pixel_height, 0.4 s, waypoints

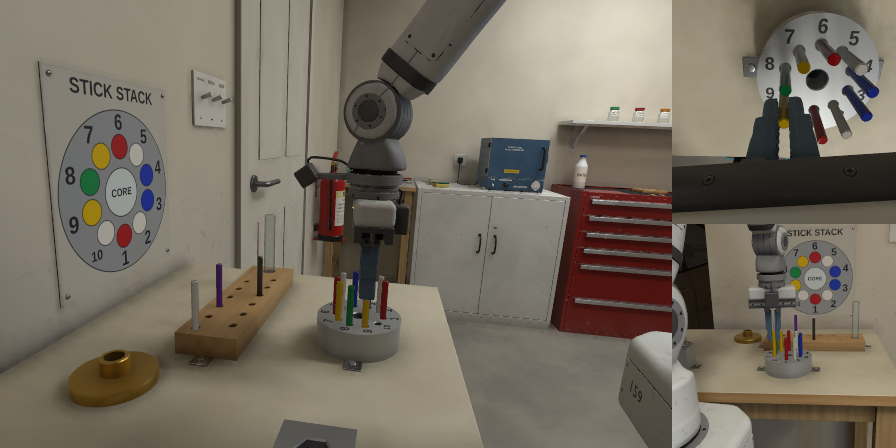R 50 188 514, 0 100 0, 3 0 100, 8. Camera 283, 1 20 98, 100 -5 0

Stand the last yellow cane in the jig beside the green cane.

R365294084500500500492
